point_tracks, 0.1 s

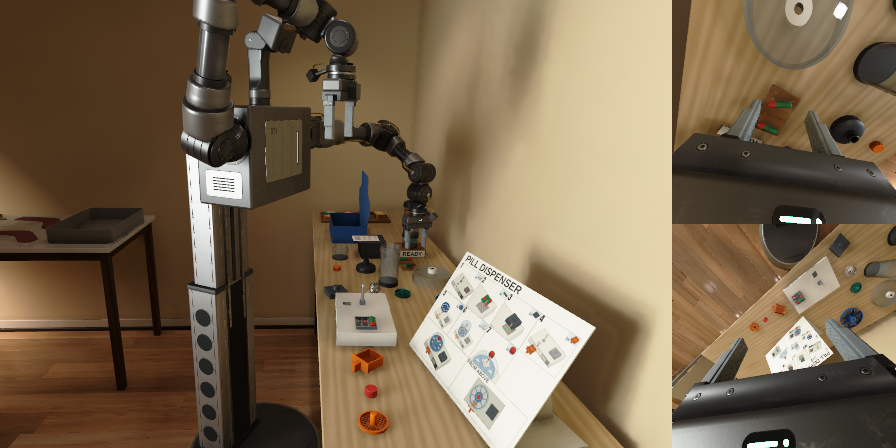R 9 -219 1025, -2 96 26, 39 -24 89, 110. L 315 81 1690, -2 96 26, -94 7 -34, 62. Base. Camera 630, 2 -96 -26
0: (340.0, 79.2, 0.993)
1: (327.8, 133.0, 0.967)
2: (348.3, 130.6, 1.083)
10: (416.7, 214.2, 1.658)
11: (405.3, 244.4, 1.676)
12: (423.5, 242.7, 1.704)
base: (0.000, 0.000, 0.000)

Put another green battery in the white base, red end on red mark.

0: (340.1, 79.4, 0.993)
1: (327.9, 133.2, 0.967)
2: (348.4, 130.8, 1.083)
10: (410.9, 214.2, 1.724)
11: (399.5, 242.9, 1.746)
12: (418.3, 242.0, 1.764)
